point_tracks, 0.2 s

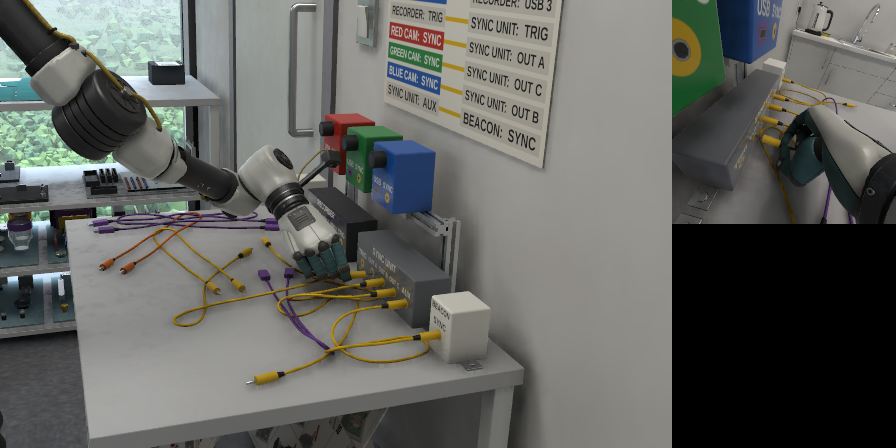R 14 92 1237, 44 87 24, 25 14 -96, 0, tips 16 38 106, 19 53 108, 7 45 63, -10 43 56, -22 42 51. Base. Camera 494, 3 -95 -31
0: (309.9, 214.8, 1.208)
1: (342.2, 280.0, 1.247)
2: (345.6, 282.6, 1.227)
3: (0.016, 0.038, 0.106)
4: (0.019, 0.053, 0.108)
5: (0.007, 0.045, 0.063)
6: (-0.010, 0.043, 0.056)
7: (-0.022, 0.042, 0.051)
base: (0.000, 0.000, 0.000)

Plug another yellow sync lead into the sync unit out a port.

0: (311.0, 213.9, 1.209)
1: (343.3, 278.8, 1.248)
2: (346.8, 281.5, 1.228)
3: (0.019, 0.052, 0.098)
4: (0.022, 0.039, 0.099)
6: (-0.010, 0.044, 0.056)
7: (-0.021, 0.041, 0.052)
